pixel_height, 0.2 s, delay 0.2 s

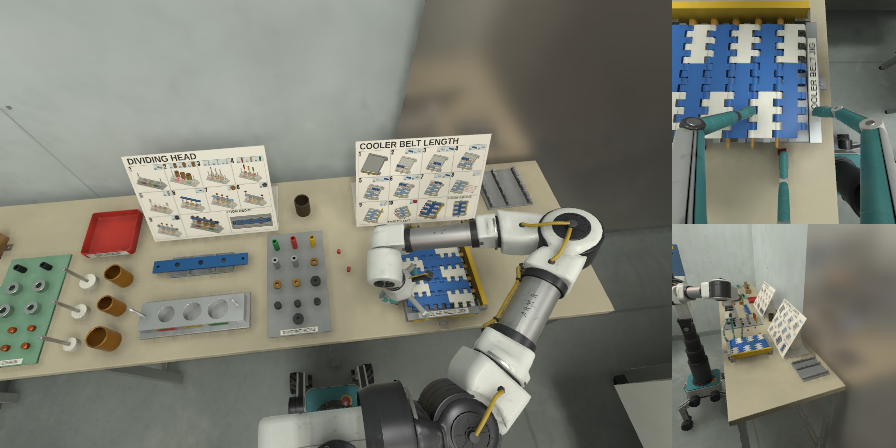R 222 959 290, 40 92 4, -37 20 -91, 93, tips 0 -56 200, 49 28 199, -40 22 199. Base. Head -6 60. Camera 999, 0 87 50, 100 0 0

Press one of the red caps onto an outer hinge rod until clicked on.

R406298046500500499512t500500500i500500500m486509501 B500500500
